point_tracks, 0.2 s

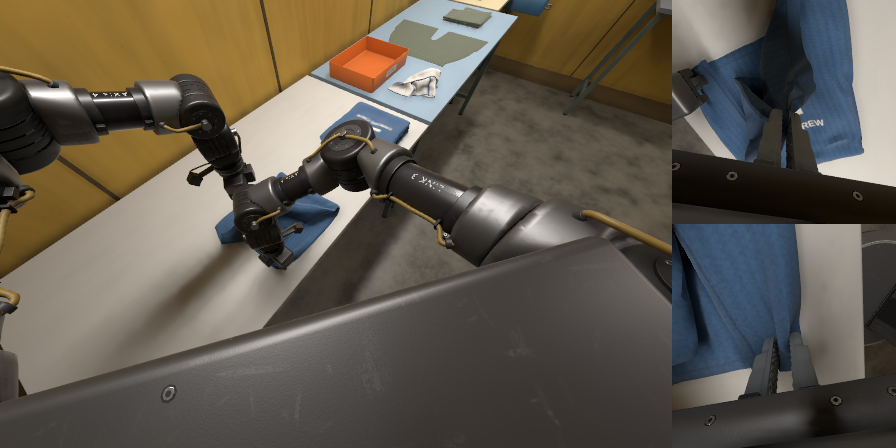R -170 122 710, 0 50 87, 79 53 -31, 14. L -255 -74 652, 0 50 86, -30 -82 48, 7. Base. Head -15 60. Camera 1492, 0 -50 -87
0: (272.0, 245.9, 0.606)
1: (277.5, 258.3, 0.715)
2: (285.1, 264.5, 0.705)
10: (230.8, 168.2, 0.549)
11: (246.9, 194.1, 0.659)
12: (247.9, 201.2, 0.646)
base: (0.000, 0.000, 0.000)
head: (-0.263, 1.048)

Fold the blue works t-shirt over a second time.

0: (271.3, 245.3, 0.610)
1: (277.6, 258.3, 0.718)
2: (283.7, 263.3, 0.710)
10: (230.8, 168.1, 0.549)
11: (246.9, 194.0, 0.660)
12: (248.0, 201.1, 0.647)
